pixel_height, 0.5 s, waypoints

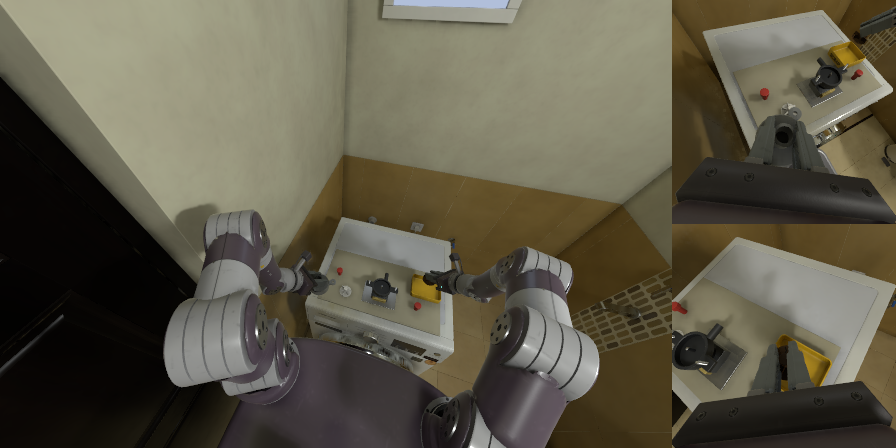R 381 793 451, -27 73 62, 92 1 39, 15. L -56 730 399, 56 72 41, 60 -1 -80, 27. Base. Camera 923, 0 74 68, 100 0 0

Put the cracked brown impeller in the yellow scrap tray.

R429279091500505499494 L319278193500500500490 B500500500
